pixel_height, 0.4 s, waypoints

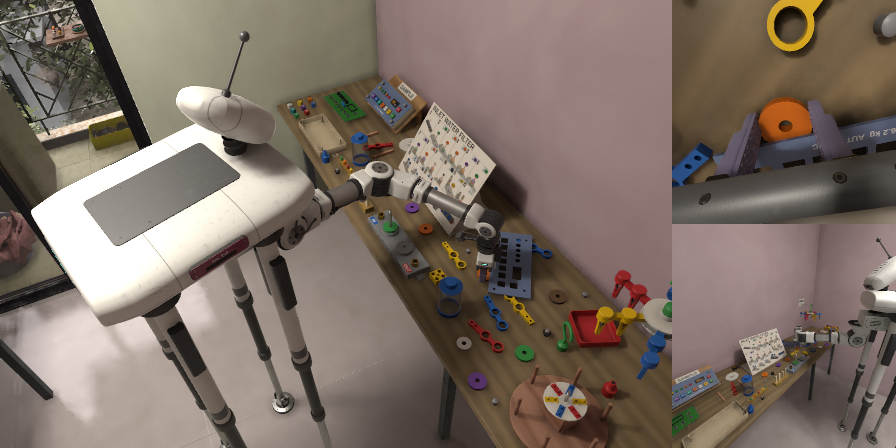R 349 1319 1069, 2 100 1, 29 -2 96, 46. Base. Camera 1334, -7 70 71, 100 10 0

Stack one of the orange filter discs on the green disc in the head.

R476270015500500500490
